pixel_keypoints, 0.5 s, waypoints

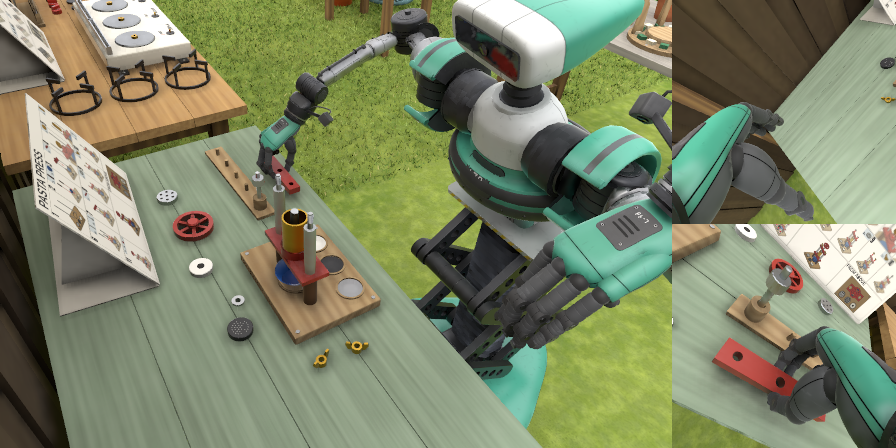R -145 -138 1331, -3 74 67, -86 33 -40, 25, tips 15 26 124, 23 65 125, 6 65 125, -9 40 60, -21 40 54. L 225 84 525, -3 74 67, 97 -13 19, 96, tips 15 12 123, 21 -106 124, 4 -106 125, -13 -107 122, -28 -104 102. Base. Camera 1592, 3 -74 -67

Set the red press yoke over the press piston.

R440313399448379403438385407t502521494i499489497m499490497r499501497l500501497 L767491500 B500500500
